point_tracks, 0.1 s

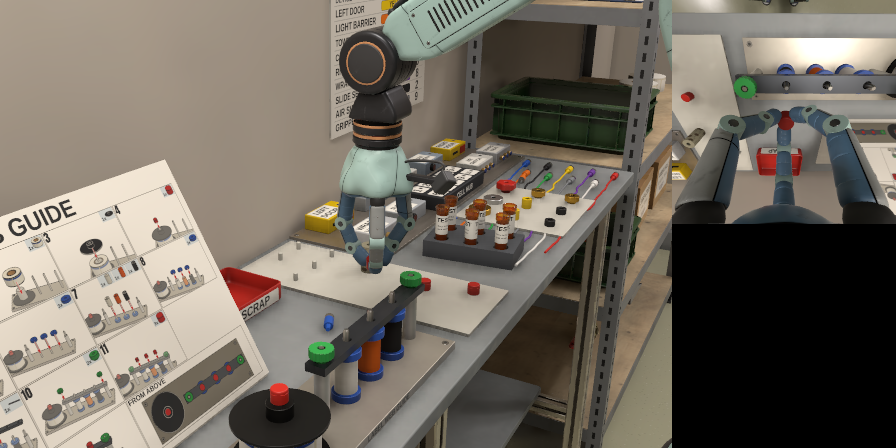R 50 43 1022, 0 94 35, -87 17 -46, 12, tips 0 -12 146, 14 8 147, -12 7 146. Base. Camera 543, 0 -94 -35
0: (375.7, 166.1, 0.979)
1: (384.4, 254.1, 1.029)
2: (363.2, 258.9, 1.014)
3: (0.000, -0.012, 0.146)
4: (0.014, 0.008, 0.147)
5: (-0.012, 0.007, 0.146)
base: (0.000, 0.000, 0.000)

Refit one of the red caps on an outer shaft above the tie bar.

0: (362.3, 179.9, 0.928)
1: (368.2, 273.2, 0.974)
2: (354.1, 276.5, 0.965)
3: (0.000, 0.003, 0.137)
4: (-0.008, -0.004, 0.132)
5: (0.008, -0.003, 0.133)
